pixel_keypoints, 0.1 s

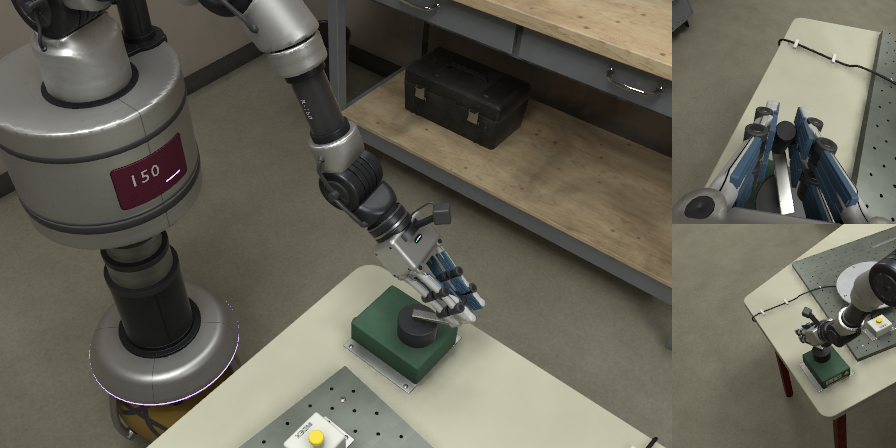R 190 125 1046, 65 74 15, -54 60 -59, 19. Camera 1741, -2 -71 -70

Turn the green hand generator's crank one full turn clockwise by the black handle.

R565558480620638475614651485
